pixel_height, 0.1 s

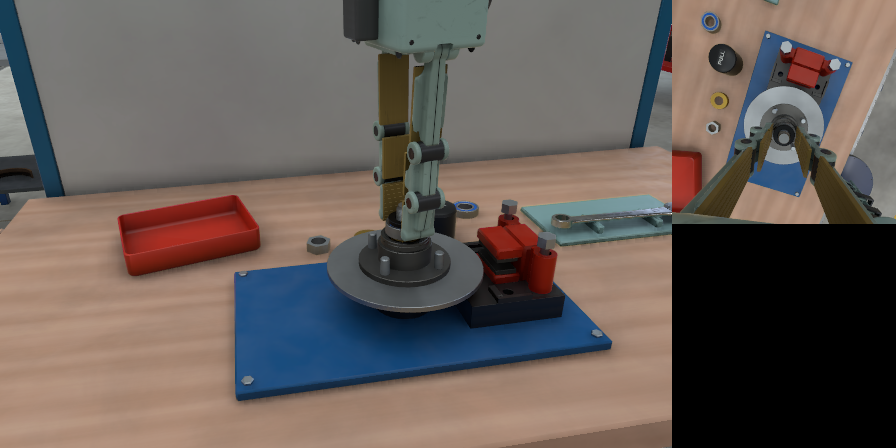R 67 240 525, 0 100 0, 35 0 -94, 40. Camera 372, -1 44 90, 100 3 0

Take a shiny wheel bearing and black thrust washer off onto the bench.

R406175164500500500496
